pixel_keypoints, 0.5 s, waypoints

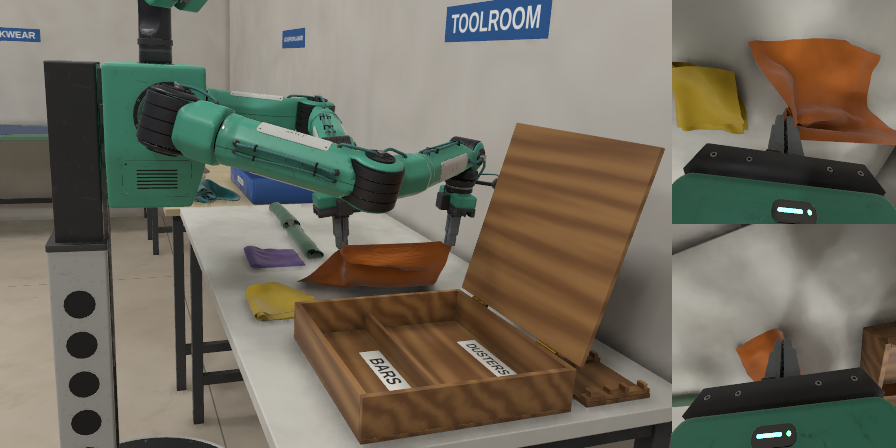R 271 38 1526, -10 95 30, 24 31 -92, 2. L 13 42 1460, 6 94 34, 95 -16 28, 2. Base. Camera 1378, 4 -97 -24

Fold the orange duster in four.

R620449500610519502615525498 L502448502507524500501524502 B500500500
